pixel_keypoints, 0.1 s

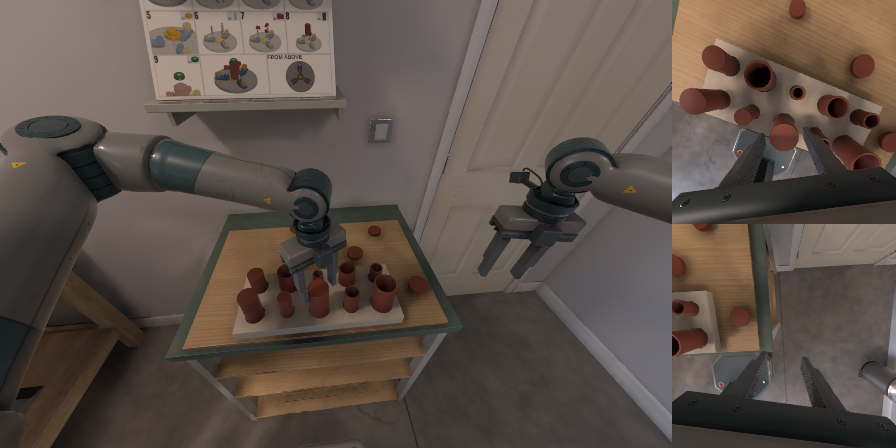R 378 108 515, 0 77 63, 99 6 -8, 62. L -43 151 535, 0 77 64, 81 -37 45, 68. Base. Camera 594, 0 -77 -64

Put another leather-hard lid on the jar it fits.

R690510500 L478535486496574489465602488 B500500500
